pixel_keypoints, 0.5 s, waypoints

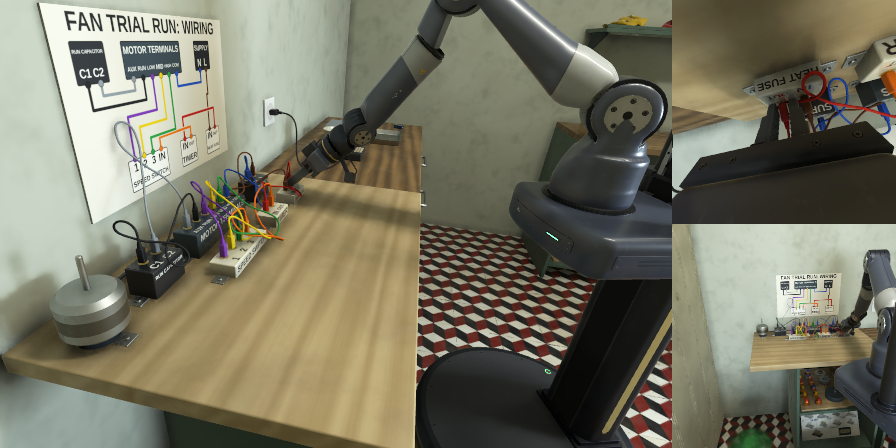R -113 -112 989, -75 51 42, -20 42 -88, 17. Base. Camera 388, 6 -89 -44

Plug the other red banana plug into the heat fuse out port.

R485393502453431499449435506 B500500500
